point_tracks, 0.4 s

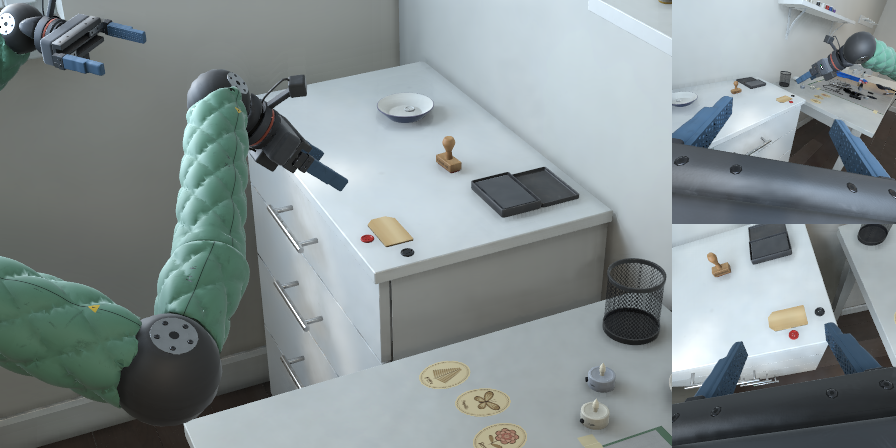R -15 -84 1677, 71 42 57, 37 46 -81, 88. L -367 -290 1889, 89 26 -37, -45 55 -70, 110. Camera 928, -5 -86 -51
0: (265.0, 129.4, 1.609)
1: (312.0, 151.8, 1.720)
2: (338.4, 182.2, 1.633)
10: (60.4, 37.1, 1.933)
11: (94.4, 68.6, 1.843)
12: (139.5, 34.2, 1.934)

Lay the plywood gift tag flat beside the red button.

0: (264.1, 128.6, 1.608)
1: (311.1, 151.1, 1.720)
2: (337.4, 181.5, 1.633)
10: (60.2, 37.1, 1.933)
11: (94.2, 68.6, 1.843)
12: (139.4, 34.2, 1.934)
